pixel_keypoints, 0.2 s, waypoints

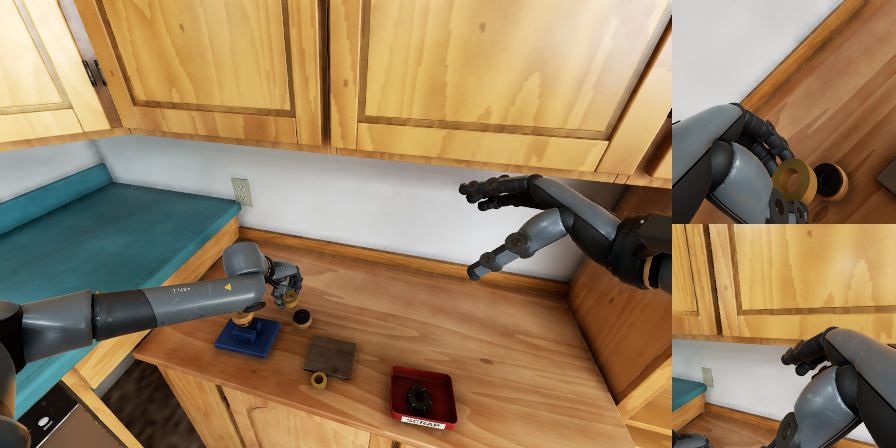R 177 5 369, -65 30 70, 20 -82 54, 96, tips 17 -13 122, 29 106 123, 6 107 125, -18 107 121. L -126 189 766, 0 83 56, -43 50 -75, 36, tips 17 -19 124, 26 -73 125, 6 -69 124, -14 -43 57. Base. Camera 722, 0 -83 -55

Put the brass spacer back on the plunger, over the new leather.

R758452498641566499635453499 L426547474427609483437593469t502487498i499507499m500506498r500500500 B500500500
